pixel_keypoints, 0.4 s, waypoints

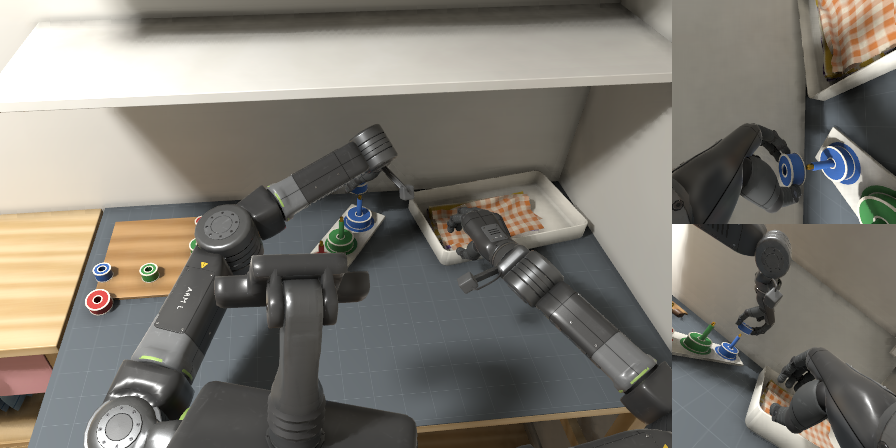R 241 30 1090, -20 20 96, -24 -96 15, 30, tips 15 24 124, 21 69 125, 4 69 125, -13 70 122, -28 72 109. L 49 -95 1212, -46 42 78, -59 51 -62, 41, tips 16 -17 125, 23 -74 125, 6 -72 125, -10 -43 56, -22 -42 51. Base. Camera 855, 1 -74 -67

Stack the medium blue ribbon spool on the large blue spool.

R648504500623537500617505500t500500500i500501500m500500500r500500500l500500500 L553396492518448496530432489t500485498i500505499m500508498r500500500l501501501 B500500500
